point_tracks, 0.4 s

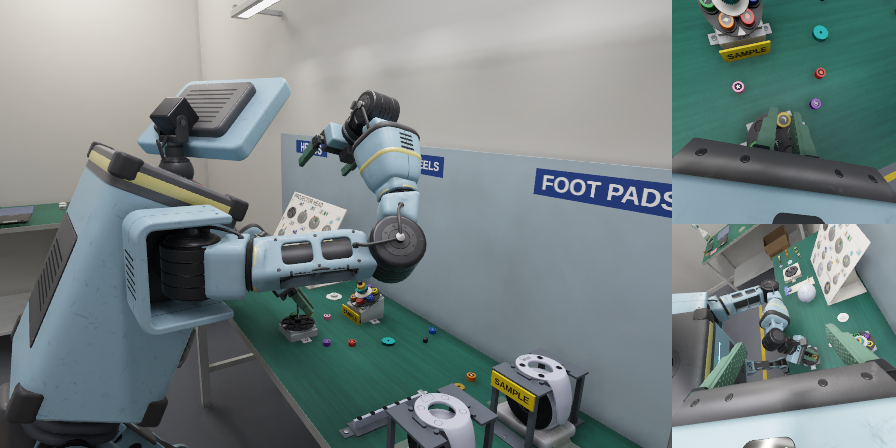R -27 -140 1032, -53 44 72, 83 12 54, 110. L -74 228 1164, 58 79 21, 1 25 -97, 19. Base. Camera 578, 1 -97 -24
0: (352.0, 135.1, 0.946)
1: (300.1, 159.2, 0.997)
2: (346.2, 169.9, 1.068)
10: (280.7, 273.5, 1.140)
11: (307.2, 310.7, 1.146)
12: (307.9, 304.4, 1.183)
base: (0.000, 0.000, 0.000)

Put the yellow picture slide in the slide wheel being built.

0: (352.0, 135.0, 0.946)
1: (300.1, 159.1, 0.998)
2: (346.1, 169.8, 1.068)
10: (280.8, 276.3, 1.143)
11: (307.4, 312.9, 1.151)
12: (308.0, 307.5, 1.183)
